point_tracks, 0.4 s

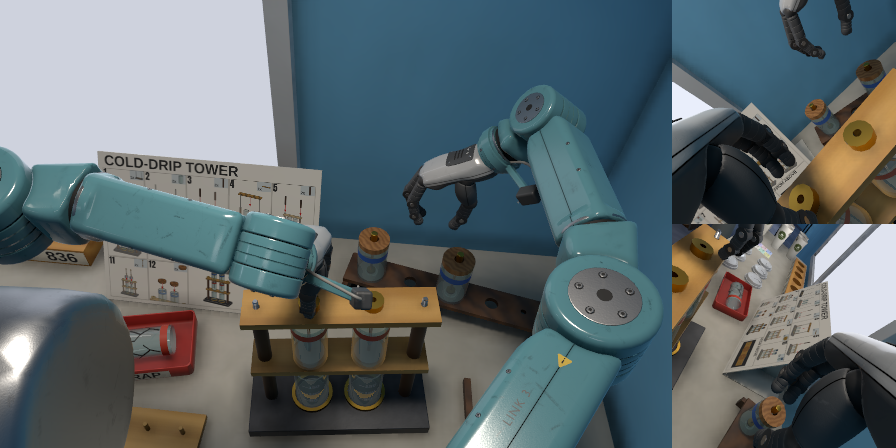R 154 -9 806, -1 68 73, -94 -25 22, 37, tips 15 21 124, 24 73 125, 6 73 125. L -30 87 695, -1 68 73, -14 73 -67, 45, tips 15 -16 125, 24 -77 126, 6 -76 125. Base. Camera 894, 1 -68 -73
0: (449.5, 155.8, 0.718)
1: (454.8, 221.6, 0.800)
2: (418.1, 212.5, 0.812)
3: (0.015, 0.021, 0.124)
4: (0.024, 0.073, 0.125)
5: (0.006, 0.073, 0.125)
10: (309.5, 227.5, 0.607)
11: (307.9, 309.8, 0.673)
12: (316.1, 269.5, 0.717)
13: (0.015, -0.016, 0.125)
14: (0.024, -0.077, 0.126)
15: (0.006, -0.076, 0.125)
base: (0.000, 0.000, 0.000)

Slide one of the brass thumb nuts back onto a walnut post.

0: (449.5, 155.7, 0.718)
1: (454.7, 221.5, 0.800)
2: (418.1, 212.4, 0.812)
10: (304.5, 226.7, 0.608)
11: (303.6, 306.5, 0.676)
12: (311.9, 272.2, 0.714)
13: (0.015, -0.019, 0.125)
14: (0.024, -0.073, 0.126)
15: (0.006, -0.074, 0.125)
